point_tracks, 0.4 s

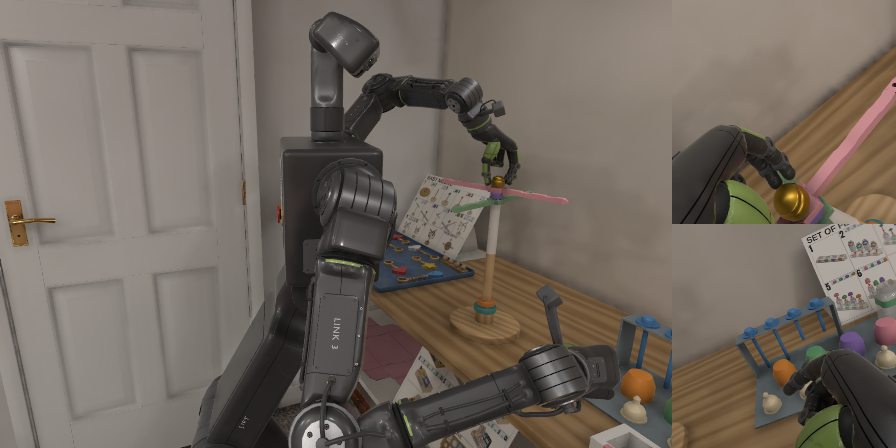R 389 222 748, 7 24 97, 100 -2 -7, 47, tips 15 4 125, 16 89 126, 6 43 74, -10 40 66, -21 39 60. L 395 -109 1088, 0 96 26, -94 9 -32, 38, tips 15 -20 124, 24 -74 125, 6 -73 125, -10 -41 66, -21 -39 59. Base. Camera 1383, 0 -96 -27
0: (603.9, 359.3, 0.632)
1: (546.4, 355.5, 0.750)
2: (587.8, 355.5, 0.746)
3: (0.015, 0.004, 0.125)
4: (0.016, 0.089, 0.126)
5: (0.006, 0.043, 0.074)
6: (-0.010, 0.040, 0.066)
7: (-0.021, 0.039, 0.060)
10: (501.8, 128.3, 1.057)
11: (486.9, 179.2, 1.079)
12: (506.8, 177.9, 1.097)
13: (0.015, -0.020, 0.124)
14: (0.024, -0.074, 0.125)
15: (0.006, -0.073, 0.125)
16: (-0.010, -0.041, 0.066)
17: (-0.021, -0.039, 0.059)
base: (0.000, 0.000, 0.000)

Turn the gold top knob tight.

0: (604.2, 359.5, 0.631)
1: (546.8, 355.7, 0.750)
2: (587.9, 355.7, 0.745)
3: (0.016, 0.004, 0.125)
4: (0.015, 0.089, 0.126)
6: (-0.010, 0.040, 0.065)
10: (502.7, 128.1, 1.056)
11: (495.8, 180.2, 1.063)
12: (499.4, 176.6, 1.113)
14: (0.024, -0.073, 0.125)
16: (-0.010, -0.040, 0.065)
